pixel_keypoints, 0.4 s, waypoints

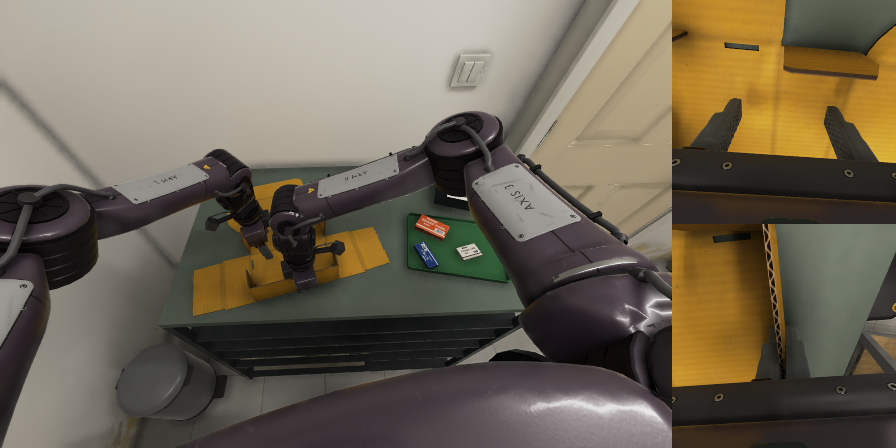R -79 155 696, 0 62 79, 29 75 -59, 3. L -197 52 763, 13 58 80, -29 -75 59, 80. Base. Head -16 52. Camera 669, 0 -61 -79

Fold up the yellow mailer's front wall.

R466553517470584511472591518 L416471521424493515427532517 B500500500
